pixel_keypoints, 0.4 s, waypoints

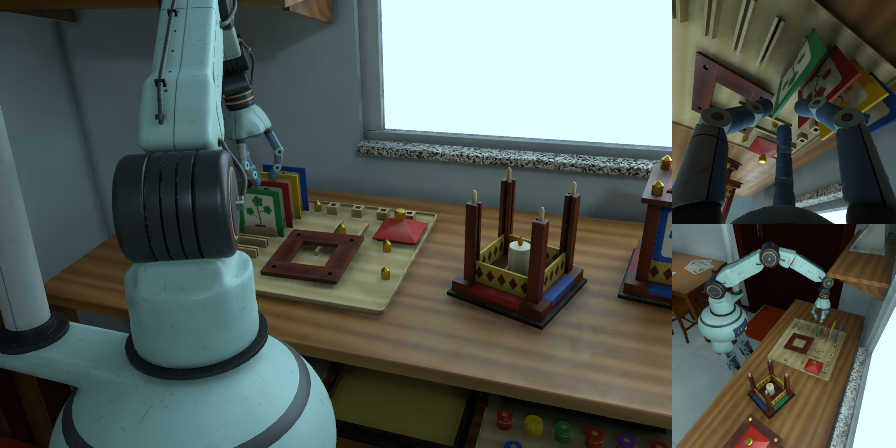R -157 -103 1373, 22 90 38, 37 -44 82, 27, tips 0 -22 147, 18 11 147, -18 11 147. Base. Camera 660, -6 -89 -45

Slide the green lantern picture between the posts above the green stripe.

R407351505416439503429425507t500500500i500500500m500500500 B500500500
